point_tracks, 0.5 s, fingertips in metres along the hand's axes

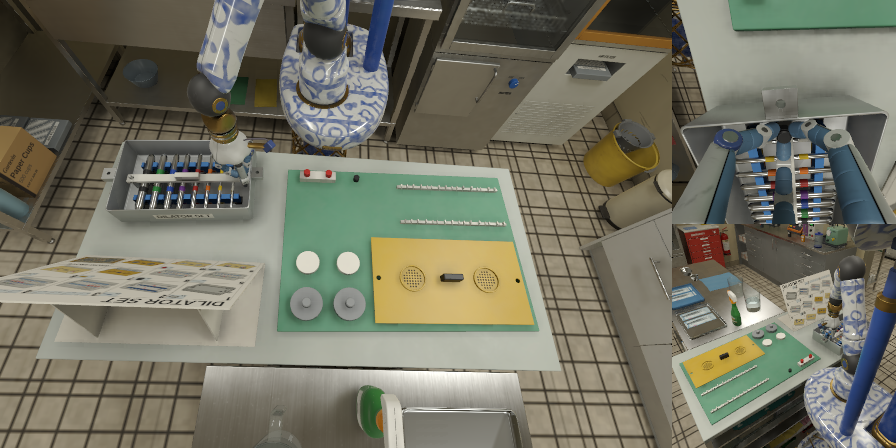R -247 -131 778, -6 42 90, -51 76 -39, 12, tips 0 -14 146, 13 7 146, -11 6 146. Base. Camera 732, 8 -41 -91
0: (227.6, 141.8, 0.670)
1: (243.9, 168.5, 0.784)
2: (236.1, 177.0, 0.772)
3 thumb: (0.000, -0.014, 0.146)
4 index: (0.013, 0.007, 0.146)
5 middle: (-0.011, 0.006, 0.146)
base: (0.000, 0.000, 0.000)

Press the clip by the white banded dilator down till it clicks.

0: (227.4, 141.0, 0.667)
1: (244.7, 166.8, 0.783)
2: (234.9, 177.6, 0.768)
3 thumb: (0.000, -0.017, 0.146)
4 index: (0.015, 0.009, 0.146)
5 middle: (-0.016, 0.009, 0.146)
